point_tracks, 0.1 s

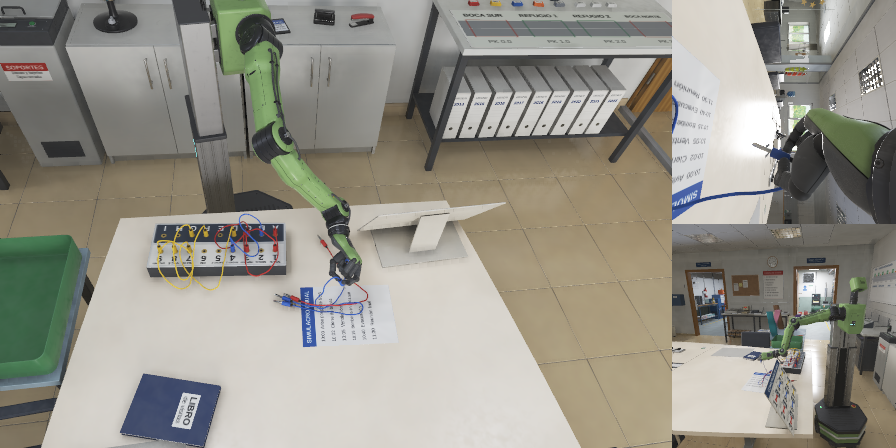R 8 172 1378, -41 90 -11, 81 31 -50, 0, tips 18 36 106, 19 58 108, 6 45 63, -10 43 56. Base. Camera 1358, 8 -63 -77
0: (354.7, 244.9, 1.391)
1: (334.9, 281.4, 1.383)
2: (340.6, 284.0, 1.373)
3: (0.018, 0.036, 0.106)
4: (0.019, 0.058, 0.108)
5: (0.006, 0.045, 0.063)
6: (-0.010, 0.043, 0.056)
base: (0.000, 0.000, 0.000)

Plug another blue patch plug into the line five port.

0: (357.2, 242.5, 1.364)
1: (333.8, 277.5, 1.341)
2: (339.3, 280.1, 1.330)
3: (0.020, 0.055, 0.093)
4: (0.022, 0.039, 0.095)
6: (-0.010, 0.044, 0.056)
